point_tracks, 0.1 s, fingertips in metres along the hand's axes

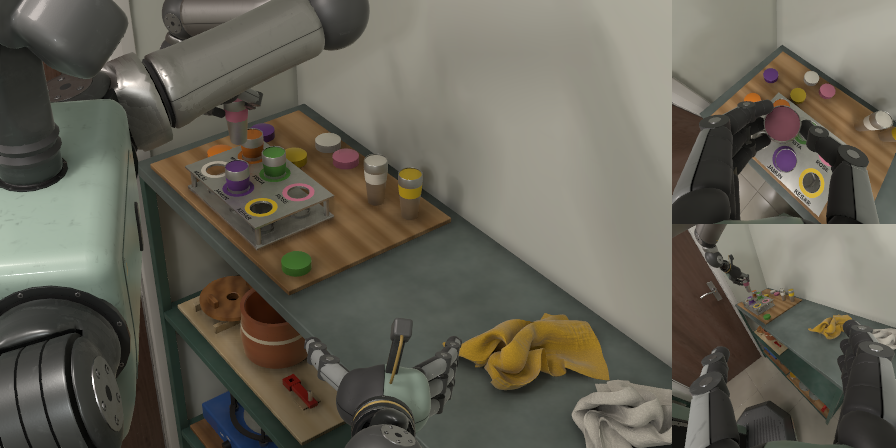R 50 143 1185, 4 -30 95, 99 13 0, 126, tips 0 -75 145, 23 74 147, 0 74 147, -23 74 147. L -172 -208 1873, 23 17 96, 95 17 -26, 37, tips 0 26 145, 23 -21 146, 0 -29 147, -23 -22 146. Base. Camera 1122, -2 -81 -58
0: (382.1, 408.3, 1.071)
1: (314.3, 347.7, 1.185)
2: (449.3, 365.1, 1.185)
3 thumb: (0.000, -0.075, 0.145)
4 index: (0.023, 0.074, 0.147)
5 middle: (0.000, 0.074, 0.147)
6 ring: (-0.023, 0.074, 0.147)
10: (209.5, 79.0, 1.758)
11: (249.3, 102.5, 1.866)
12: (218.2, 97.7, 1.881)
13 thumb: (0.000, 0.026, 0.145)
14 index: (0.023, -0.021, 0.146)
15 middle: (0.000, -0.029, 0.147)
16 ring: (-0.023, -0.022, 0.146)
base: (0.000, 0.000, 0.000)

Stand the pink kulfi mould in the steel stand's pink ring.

0: (382.0, 408.6, 1.071)
1: (314.1, 347.9, 1.185)
2: (449.2, 365.2, 1.185)
10: (232.0, 86.1, 1.738)
11: (270.3, 110.7, 1.844)
12: (247.9, 105.8, 1.858)
13 thumb: (0.000, 0.020, 0.143)
15 middle: (0.000, -0.019, 0.145)
16 ring: (-0.023, -0.021, 0.146)
